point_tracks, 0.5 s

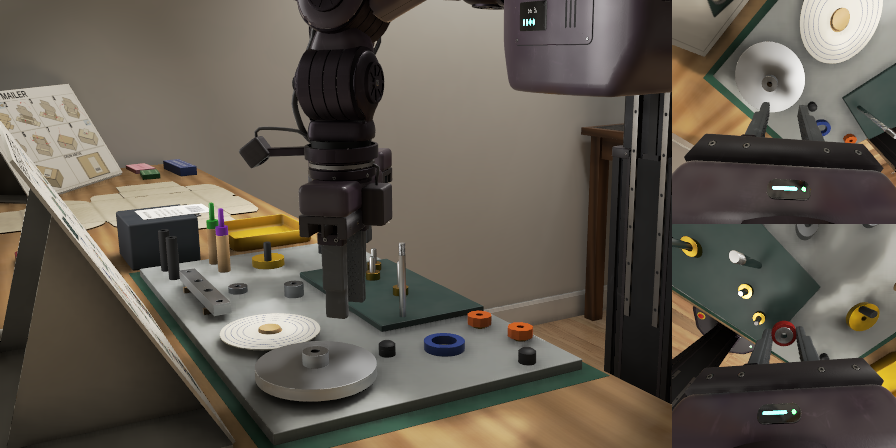R 22 13 1151, 3 97 22, -94 -5 34, 34. L 10 72 788, 3 97 22, 35 -22 91, 41. Base. Camera 342, -3 -97 -23
0: (348.6, 148.8, 1.124)
1: (368.4, 232.8, 1.142)
2: (333.0, 230.7, 1.160)
10: (341.3, 175.9, 0.761)
11: (355.3, 287.1, 0.815)
12: (334.5, 305.9, 0.760)
base: (0.000, 0.000, 0.000)

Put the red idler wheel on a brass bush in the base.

0: (368.5, 147.5, 1.052)
1: (386.0, 236.8, 1.072)
2: (356.0, 235.2, 1.086)
10: (341.9, 176.9, 0.760)
11: (355.9, 288.1, 0.814)
12: (335.1, 307.0, 0.759)
